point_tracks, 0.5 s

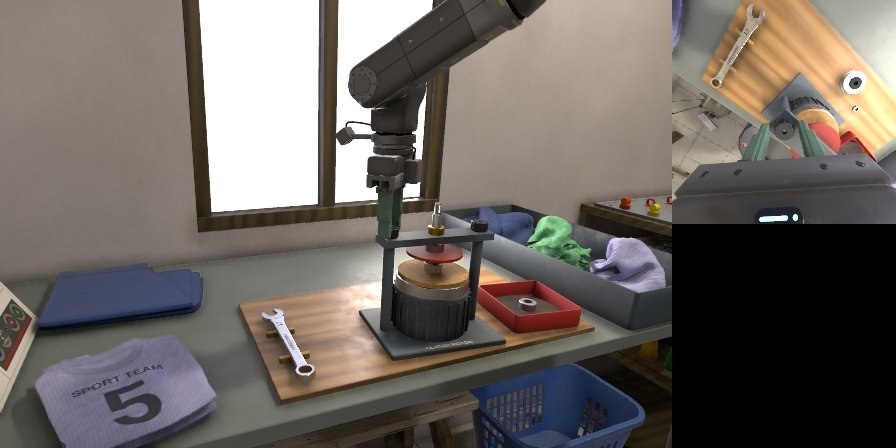R 89 4 762, -1 96 27, 42 -24 88, 41. Base. Camera 423, 2 -96 -28
0: (391.9, 152.9, 0.729)
1: (382.6, 230.2, 0.735)
2: (394.2, 221.1, 0.789)
base: (0.000, 0.000, 0.000)

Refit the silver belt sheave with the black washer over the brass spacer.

0: (398.6, 131.4, 0.776)
1: (393.8, 207.4, 0.761)
2: (396.4, 194.6, 0.857)
